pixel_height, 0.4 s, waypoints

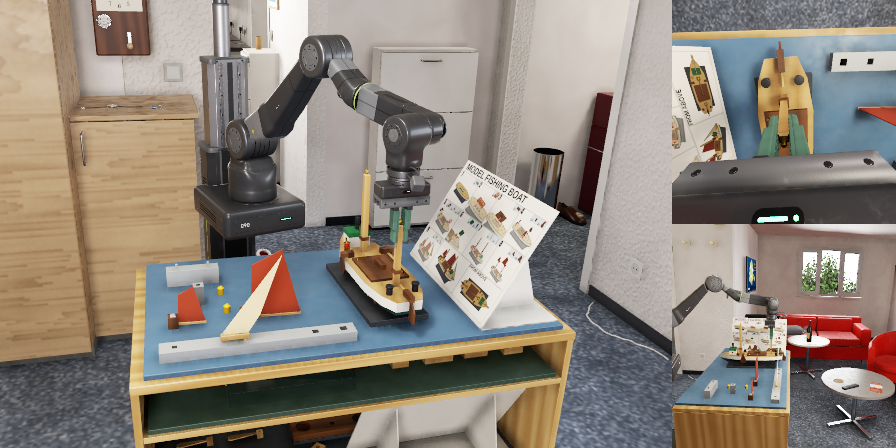R 148 504 1275, 0 100 0, -95 0 -32, 11. Base. Camera 713, 1 35 94, 100 -3 0

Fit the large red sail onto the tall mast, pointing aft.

R398233212500500500511 B500500500
